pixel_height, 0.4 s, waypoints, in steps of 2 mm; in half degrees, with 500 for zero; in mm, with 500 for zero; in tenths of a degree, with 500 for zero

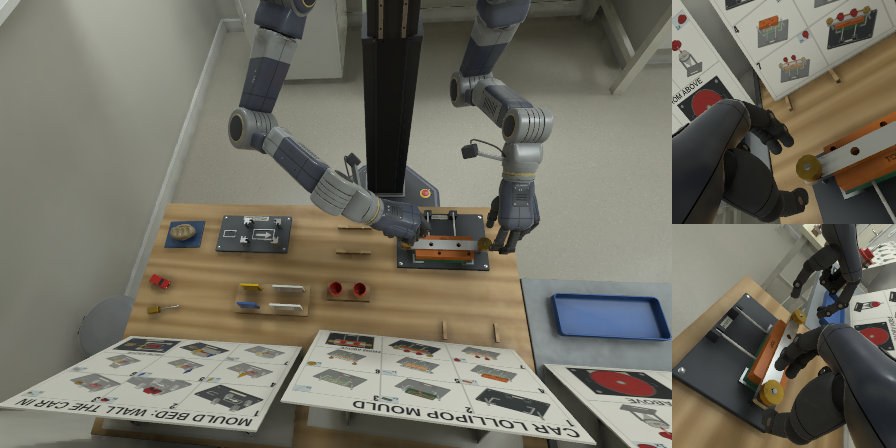R 81 728 351, 12 99 -4, 99 -13 -2, 41, tips 15 19 124, 23 76 126, 6 75 125, -10 41 66, -21 39 59. L 276 727 334, -8 99 -12, 1 12 99, 45, tips 15 -16 125, 24 -75 126, 6 -75 125, -10 -40 66, -22 -39 59. Base. Camera 1647, -9 88 46, 100 10 0

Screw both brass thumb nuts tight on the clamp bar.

R406235458501467510492t501503499i500497499m500498499r500500499l500501500 L489237459511440498494t500497499i500502499m501502500r500500501l500500500 B500500500
